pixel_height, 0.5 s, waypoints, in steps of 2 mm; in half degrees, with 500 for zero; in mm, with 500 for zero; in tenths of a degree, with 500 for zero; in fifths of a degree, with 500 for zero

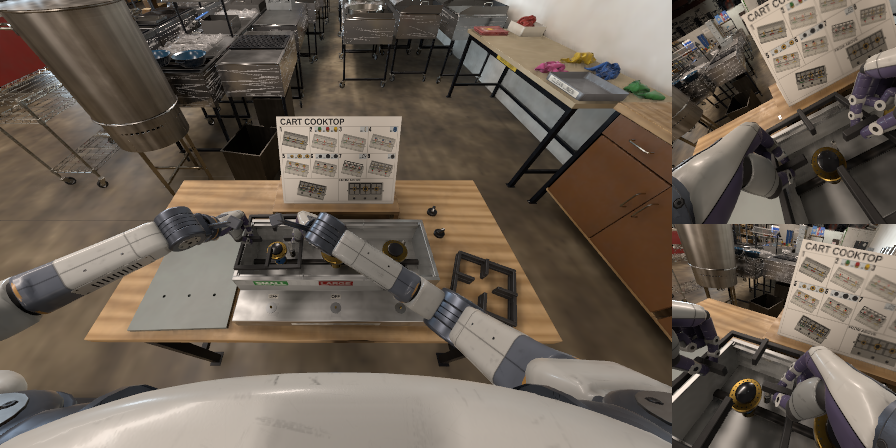R -125 551 379, -46 89 0, 0 0 100, 0, tips 15 37 124, 16 56 125, 6 45 63, -10 43 55, -22 42 50. L -259 551 377, 22 98 0, 0 0 -100, 0, tips 15 -37 124, 16 -56 125, 7 -45 63, -10 -42 56, -22 -42 51. Base. Head 0 52. Camera 1523, 0 79 62, 100 0 0

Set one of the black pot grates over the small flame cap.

R292237487500500500500t505527488i505474487m500499500r500499500l500500500 L247237487500500500501t503474488i505524487m500500500r500500500l500500500 B500501500
